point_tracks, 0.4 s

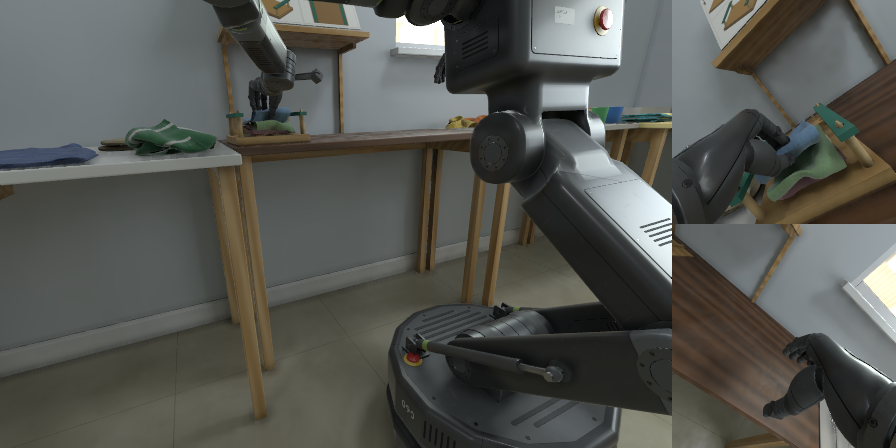R 382 -486 1076, -8 87 49, -49 -46 74, 83, tips 15 -2 125, 21 96 125, 4 96 125, -13 96 122, -27 93 108. L -193 -323 919, -23 57 79, 35 81 -48, 0, tips 16 -37 125, 23 -52 126, 5 -51 126, -13 -48 122, -28 -49 110. Base. Camera 848, -3 -95 -32
0: (456.6, 39.4, 1.017)
1: (459.2, 82.0, 1.037)
2: (436.2, 78.3, 1.114)
3: (0.015, -0.002, 0.125)
4: (0.021, 0.096, 0.125)
5: (0.004, 0.096, 0.125)
6: (-0.013, 0.096, 0.122)
7: (-0.027, 0.093, 0.108)
10: (271.5, 73.0, 0.824)
11: (269.5, 114.1, 0.915)
12: (267.8, 109.7, 0.924)
13: (0.016, -0.037, 0.125)
14: (0.023, -0.052, 0.126)
15: (0.005, -0.051, 0.126)
16: (-0.013, -0.048, 0.122)
17: (-0.028, -0.049, 0.110)
base: (0.000, 0.000, 0.000)

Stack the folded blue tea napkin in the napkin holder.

0: (456.6, 39.4, 1.017)
1: (459.2, 82.0, 1.037)
2: (436.3, 78.3, 1.114)
7: (-0.028, 0.097, 0.106)
10: (274.6, 75.4, 0.824)
11: (271.7, 116.1, 0.915)
12: (270.0, 111.6, 0.924)
13: (0.018, -0.062, 0.115)
14: (0.020, -0.038, 0.120)
15: (0.005, -0.043, 0.122)
16: (-0.013, -0.047, 0.122)
17: (-0.028, -0.050, 0.110)
